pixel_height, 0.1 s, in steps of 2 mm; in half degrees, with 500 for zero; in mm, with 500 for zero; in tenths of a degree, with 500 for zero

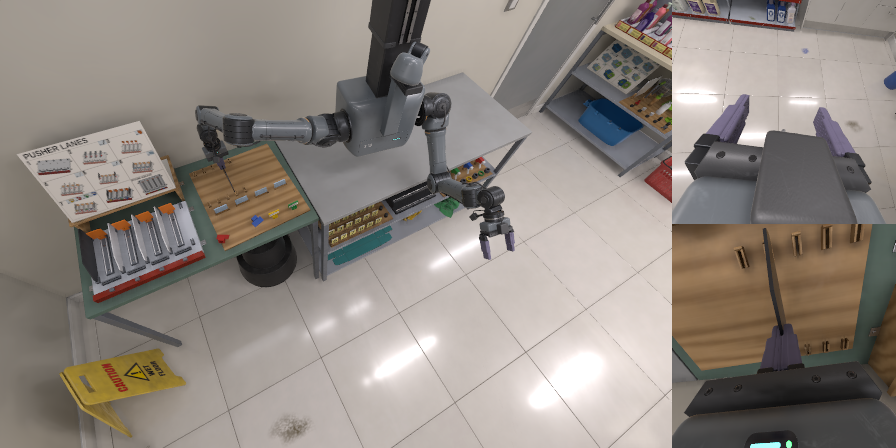R -494 1108 941, 0 100 0, -86 0 -51, 3. L 646 988 463, 27 62 -74, -94 0 -34, 94. Base. Camera 2075, 4 87 50, 100 -4 0

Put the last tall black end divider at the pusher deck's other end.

R216166497500500500497 L498251544 B500500500
